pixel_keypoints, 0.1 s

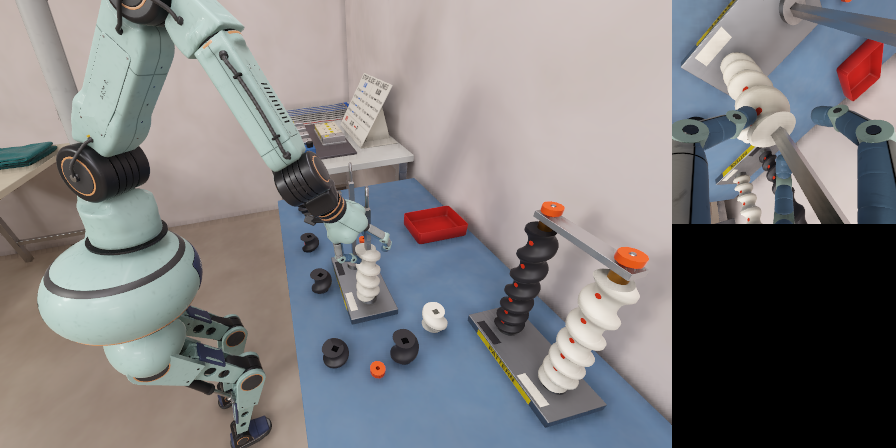R 74 49 690, 52 50 70, 67 -74 4, 61, tips 0 -39 147, 33 19 146, -33 19 146. Base. Camera 619, -7 -83 -56

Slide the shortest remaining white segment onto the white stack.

R503491497517554497543509498t500493500i504503500m496503500 B500500500
